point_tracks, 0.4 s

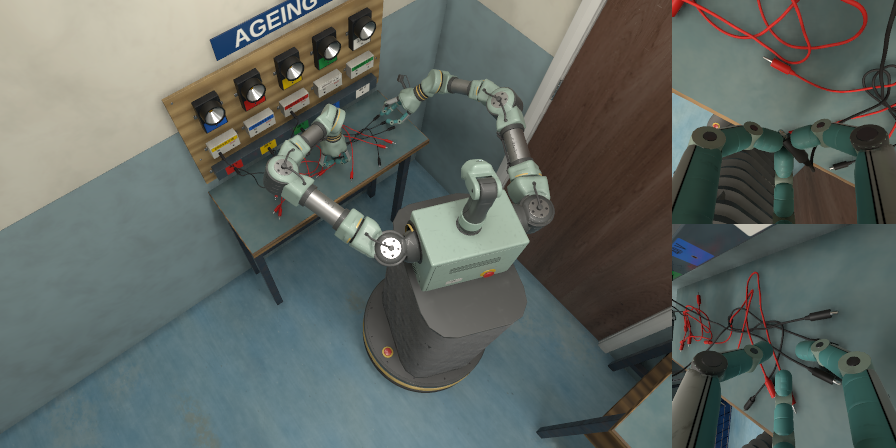R 197 -421 1797, -70 35 63, 72 26 65, 26, tips 0 -21 147, 19 11 147, -19 10 147. L -5 -225 1678, 4 45 89, -17 -88 45, 9, tips 0 16 132, 9 -5 131, -10 -6 132. Base. Camera 2298, -3 -45 -89
0: (410.8, 97.9, 1.722)
1: (382.0, 111.5, 1.782)
2: (389.8, 116.4, 1.812)
3: (0.000, -0.021, 0.147)
4: (0.019, 0.011, 0.147)
5: (-0.019, 0.010, 0.147)
10: (332.1, 140.4, 1.571)
11: (332.8, 157.4, 1.684)
12: (334.2, 163.9, 1.672)
13: (0.000, 0.016, 0.132)
14: (0.009, -0.005, 0.131)
15: (-0.010, -0.006, 0.132)
base: (0.000, 0.000, 0.000)

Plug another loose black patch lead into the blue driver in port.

0: (411.3, 96.5, 1.740)
1: (383.5, 111.3, 1.802)
2: (391.4, 116.0, 1.831)
10: (332.1, 140.5, 1.571)
11: (333.0, 158.5, 1.682)
12: (333.9, 163.0, 1.673)
13: (0.000, 0.009, 0.128)
14: (0.007, -0.001, 0.129)
15: (-0.009, -0.001, 0.130)
